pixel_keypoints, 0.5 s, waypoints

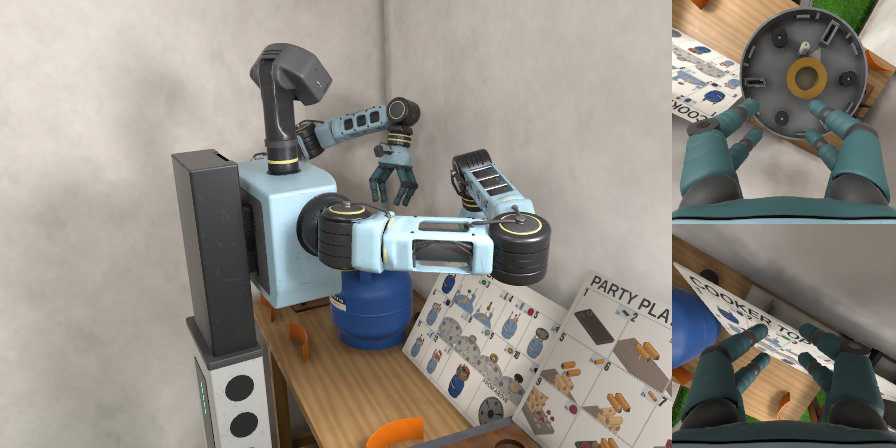R 327 72 1257, 23 84 49, 76 16 -63, 32, tips 19 -24 131, 19 24 131, -19 24 131, -19 -24 131. L 140 -64 1453, -14 99 9, -74 -16 65, 50, tips 18 33 131, 19 -33 131, -19 -33 131, -19 33 131. Base. Camera 1466, -5 -95 -31

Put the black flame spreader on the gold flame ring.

R640478500636544498655550502t500501500i500499500m500500500r500500500 L562401572554465525583461561t501499500i500500500m500499500r500500500 B500500500
